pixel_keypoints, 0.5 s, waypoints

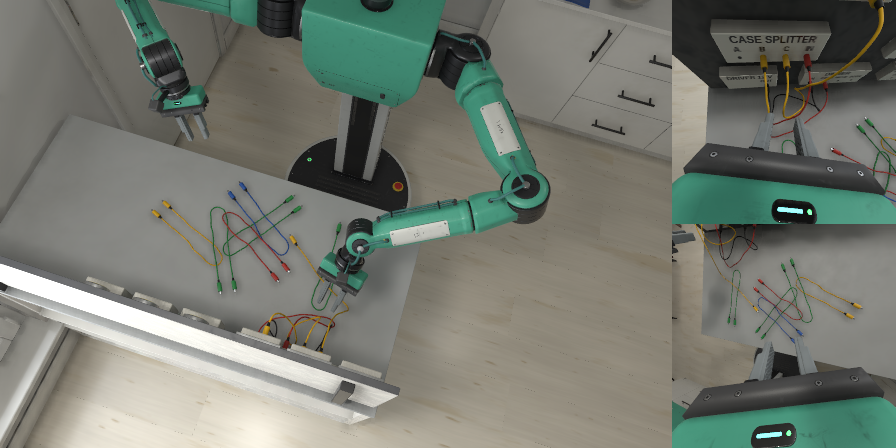R -348 -226 1295, 20 69 69, -98 9 19, 31. L -20 196 1288, -38 79 48, -85 -50 17, 30. Base. Camera 1468, 6 -39 -92

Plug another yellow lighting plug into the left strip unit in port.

R342303500 L510544534478560548484590539 B500500500
